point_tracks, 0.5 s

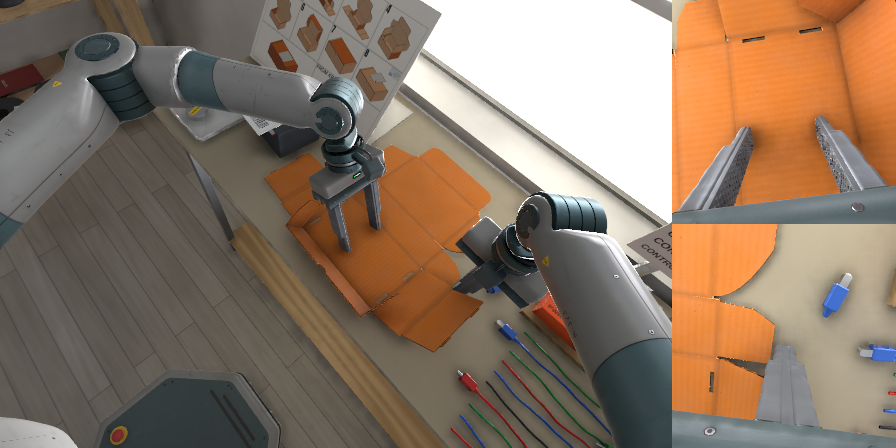R 233 120 612, -10 46 88, 63 71 -30, 0. L 48 19 655, 19 72 67, -77 53 -36, 69. Base. Camera 601, 9 -46 -88
0: (494.8, 265.3, 0.506)
1: (456.8, 283.6, 0.615)
2: (464.9, 292.0, 0.609)
10: (349.6, 183.9, 0.575)
11: (342.0, 244.8, 0.639)
12: (375.3, 220.6, 0.670)
base: (0.000, 0.000, 0.000)

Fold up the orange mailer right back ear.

0: (485.6, 264.1, 0.523)
1: (450.2, 282.2, 0.632)
2: (458.0, 290.3, 0.625)
10: (349.3, 187.1, 0.582)
11: (341.7, 246.8, 0.647)
12: (374.6, 222.8, 0.678)
base: (0.000, 0.000, -0.001)
